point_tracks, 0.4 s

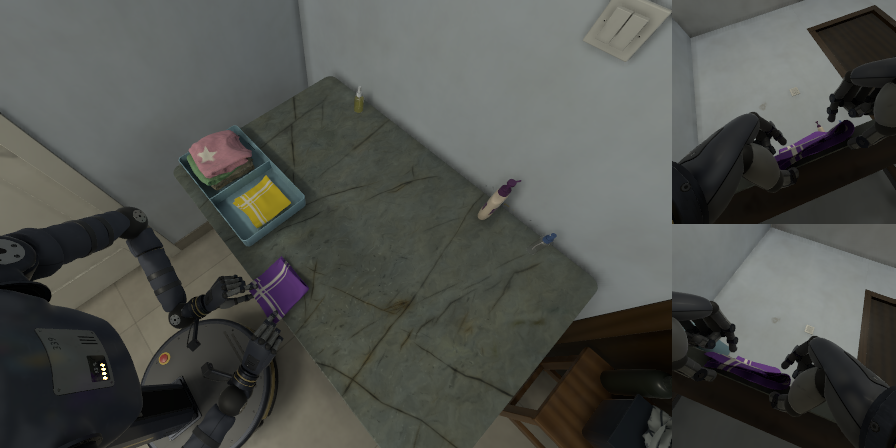R -176 267 843, 40 -62 68, 27 -63 -73, 25, tips 15 19 124, 15 75 126, 6 44 74, -10 40 66, -21 39 59. L -244 198 885, 91 -9 41, -26 63 73, 25, tips 15 -19 124, 15 -74 125, 6 -44 74, -10 -40 66, -21 -39 59. Base. Camera 876, -2 -44 -90
0: (246.4, 357.9, 0.762)
1: (271.2, 321.5, 0.859)
2: (273.0, 315.1, 0.826)
3: (0.015, 0.019, 0.124)
4: (0.015, 0.075, 0.126)
5: (0.006, 0.044, 0.074)
6: (-0.010, 0.040, 0.066)
7: (-0.021, 0.039, 0.059)
10: (207.6, 298.5, 0.835)
11: (251.3, 294.0, 0.901)
12: (252.3, 286.8, 0.868)
13: (0.015, -0.019, 0.124)
14: (0.015, -0.074, 0.125)
15: (0.006, -0.044, 0.074)
16: (-0.010, -0.040, 0.066)
17: (-0.021, -0.039, 0.059)
base: (0.000, 0.000, 0.000)

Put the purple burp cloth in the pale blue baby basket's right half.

0: (250.1, 354.6, 0.763)
1: (274.4, 318.7, 0.861)
2: (276.4, 312.2, 0.828)
3: (0.015, 0.019, 0.125)
4: (0.015, 0.074, 0.126)
6: (-0.010, 0.041, 0.065)
10: (211.1, 295.6, 0.836)
11: (254.5, 291.3, 0.902)
12: (255.6, 284.0, 0.869)
13: (0.015, -0.020, 0.124)
